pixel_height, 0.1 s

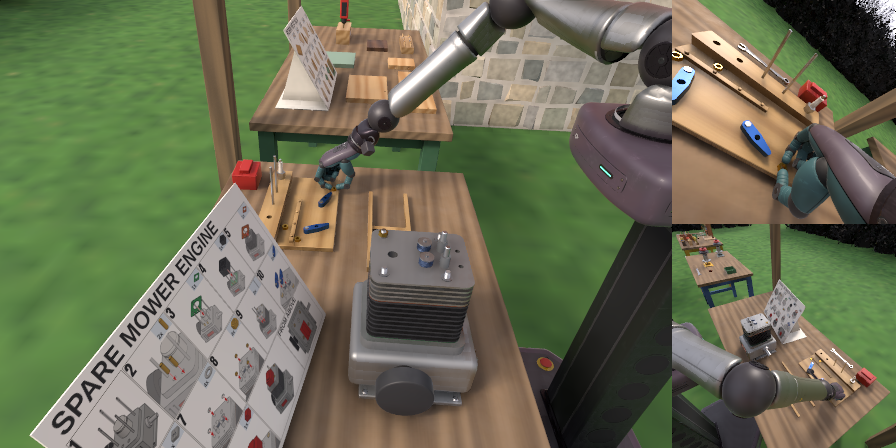R 9 617 1000, 0 100 0, -99 0 13, 2, tips 17 34 107, 18 58 109, 7 44 75, -10 40 66, -22 39 59. Base. Camera 628, 1 59 81, 100 -3 0

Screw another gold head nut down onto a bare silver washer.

R333189011500500500498t501502498i501497497m500500497r500500497l501500497
